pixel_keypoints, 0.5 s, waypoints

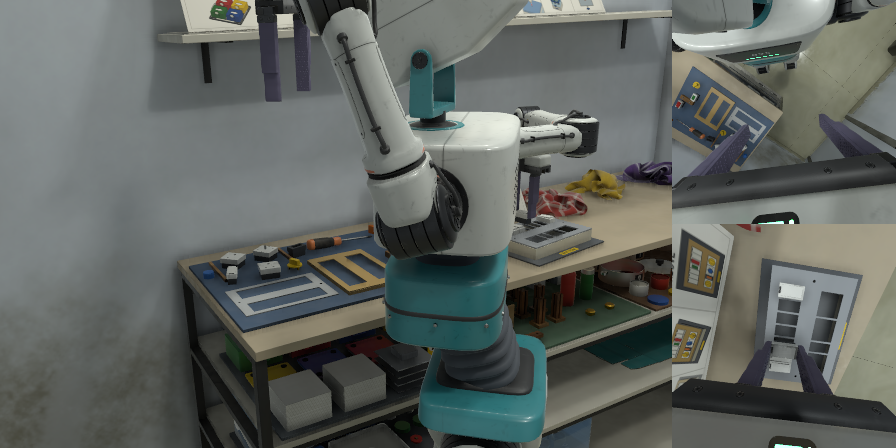R 517 -34 1803, 4 95 31, 58 23 -78, 46. L -77 -224 1081, 4 95 31, -30 30 -90, 128. Base. Camera 634, -4 -95 -31

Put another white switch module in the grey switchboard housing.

R686425503676484501692491505 L449184500 B500500500
